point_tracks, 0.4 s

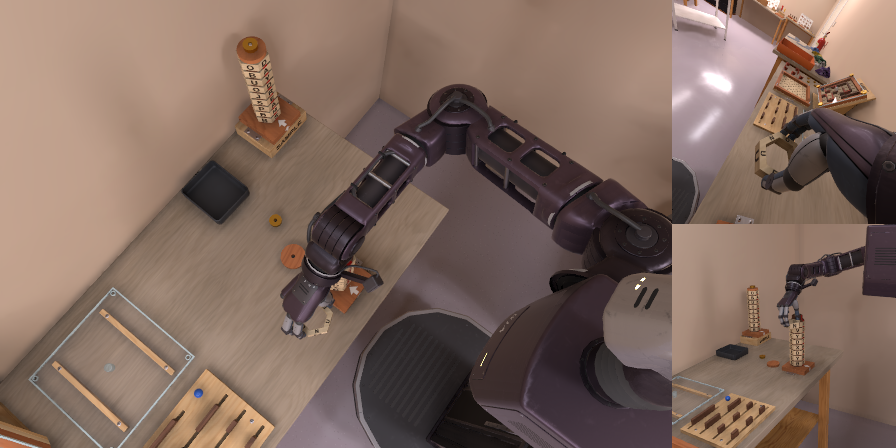R -38 161 825, 13 44 89, -74 63 -21, 53, tips 12 6 105, 20 72 105, 5 72 105, -8 36 47, -18 35 42. Base. Camera 1083, 0 -32 -95
0: (299.8, 294.7, 0.719)
1: (329.1, 302.2, 0.833)
2: (296.9, 331.0, 0.817)
3: (0.012, 0.006, 0.105)
4: (0.020, 0.072, 0.105)
5: (0.005, 0.072, 0.105)
6: (-0.008, 0.036, 0.047)
7: (-0.018, 0.035, 0.042)
base: (0.000, 0.000, 0.000)

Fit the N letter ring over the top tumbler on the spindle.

0: (307.1, 260.1, 0.698)
1: (331.2, 269.0, 0.814)
2: (313.7, 299.0, 0.798)
3: (0.013, 0.021, 0.104)
4: (0.019, 0.064, 0.105)
5: (0.005, 0.065, 0.104)
6: (-0.008, 0.035, 0.048)
